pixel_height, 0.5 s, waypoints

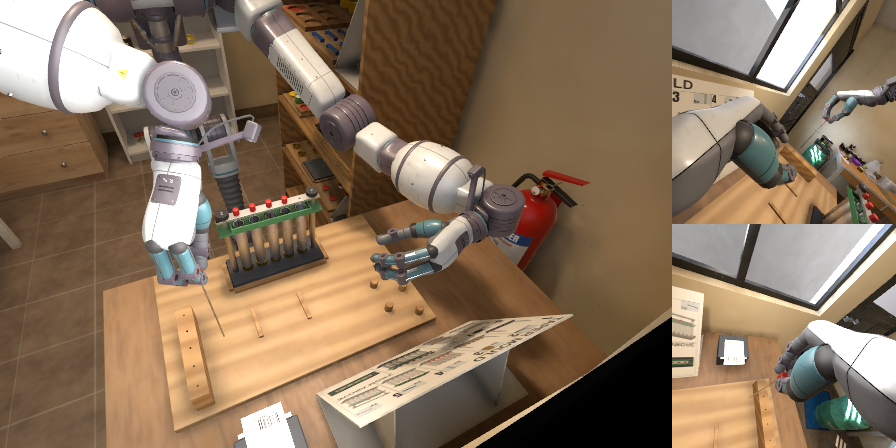R -202 458 352, 0 100 -1, -16 -1 -99, 3, tips 22 46 153, 33 71 154, 9 68 154. L 112 530 461, -92 35 15, 21 13 97, 42, tips 22 -27 153, 30 -89 155, 6 -89 154. Base. Camera 807, 3 71 71, 100 -4 0

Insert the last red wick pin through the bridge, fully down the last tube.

R252171420501466500497t500504499i499497499m500498499 L383250275500500500500t500500500i500501500m500499501 B500500500
